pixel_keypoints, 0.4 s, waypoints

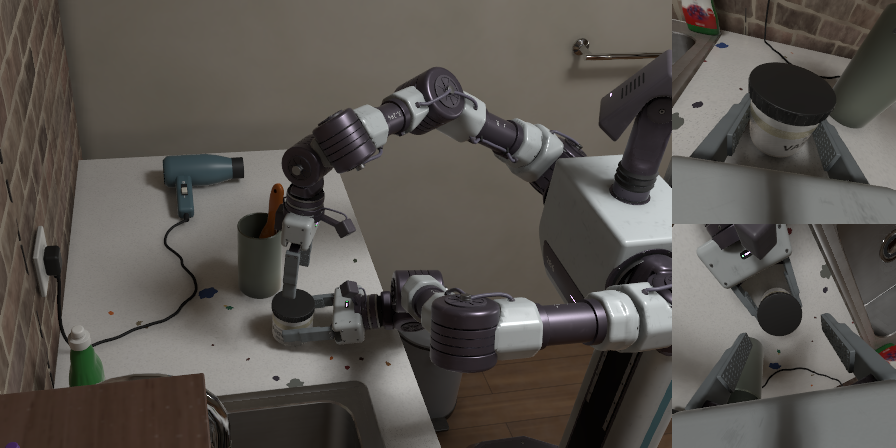R -70 90 1371, -12 85 51, -20 48 -85, 94. L -87 178 1437, -98 12 14, 4 -59 80, 72. Camera 1951, 6 -80 -60

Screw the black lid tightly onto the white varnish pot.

R490413500476496486475528477 L499624495437612493433658498
